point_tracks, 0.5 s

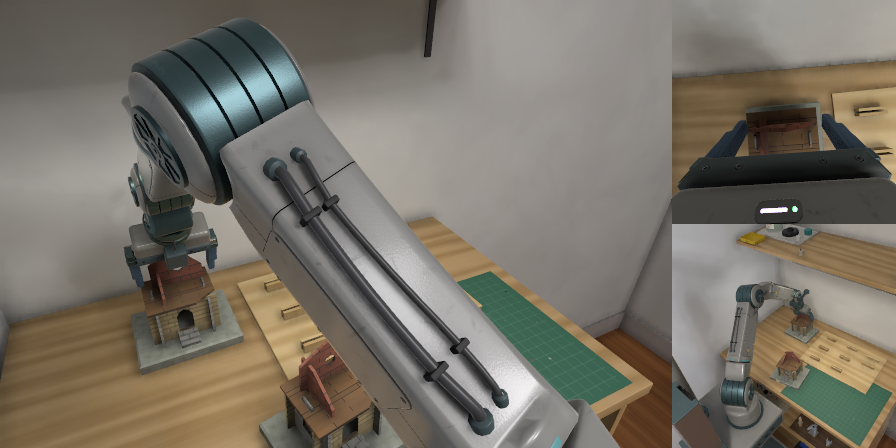R -275 78 795, -20 58 79, 90 -22 39, 107. Base. Camera 592, 1 -86 -51
0: (168.7, 228.3, 0.700)
1: (135.4, 278.3, 0.770)
2: (211.8, 259.2, 0.819)
base: (0.000, 0.000, 0.000)

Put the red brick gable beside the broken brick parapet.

0: (165.0, 180.0, 0.637)
1: (129.2, 239.4, 0.707)
2: (212.3, 221.1, 0.756)
